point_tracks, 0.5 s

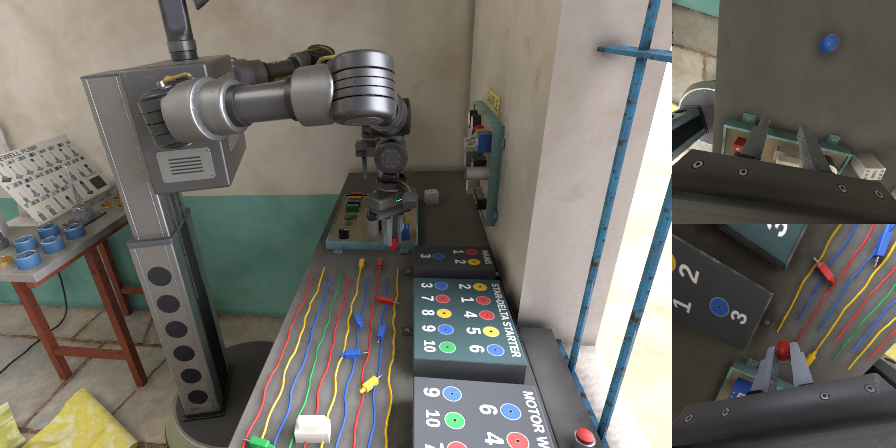R 135 35 967, 7 90 43, -84 29 -46, 18. L 132 -177 1444, 8 90 43, 99 -1 -15, 40. Base. Camera 555, -8 -90 -43
0: (390.9, 190.7, 0.915)
1: (397.7, 235.2, 0.975)
2: (385.4, 240.0, 0.958)
10: (370.7, 140.2, 1.392)
11: (380.3, 173.2, 1.439)
12: (363.6, 173.7, 1.448)
base: (0.000, 0.000, 0.000)

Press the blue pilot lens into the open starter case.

0: (396.8, 169.8, 1.040)
1: (401.6, 210.8, 1.098)
2: (393.2, 213.8, 1.085)
10: (382.4, 137.4, 1.496)
11: (391.1, 168.1, 1.544)
12: (375.4, 168.8, 1.552)
